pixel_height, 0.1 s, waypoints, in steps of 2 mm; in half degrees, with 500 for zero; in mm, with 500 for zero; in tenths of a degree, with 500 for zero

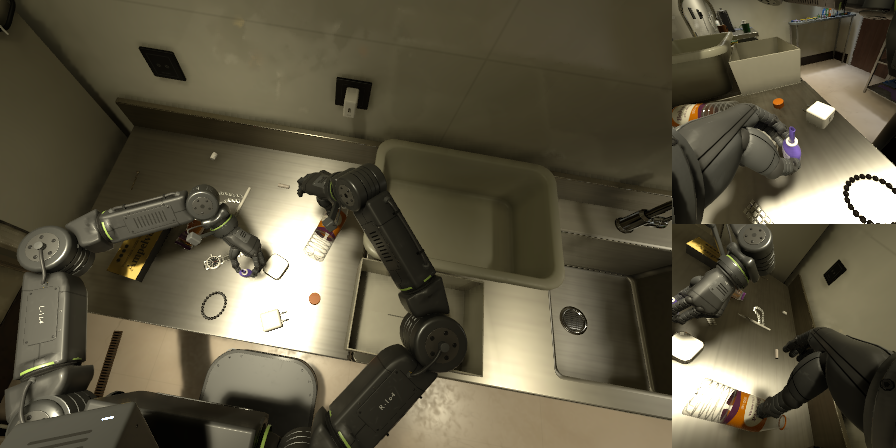R -16 673 327, 0 100 0, -77 0 64, 77, tips 13 -6 104, 17 84 106, 4 84 105, -10 85 102, -23 84 88. L -188 798 198, -10 83 -54, -99 -2 14, 24, tips 13 -20 105, 20 -57 105, 5 -56 105, -9 -36 47, -18 -35 43. Base. Camera 1666, 4 92 38, 100 -5 0

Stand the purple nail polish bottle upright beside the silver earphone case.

R315202496500500500501t500500500i500500500m500501500r500500500l500500500 L250281415485502501485t502487496i499507499m501506498r501501500l500500500 B500500500
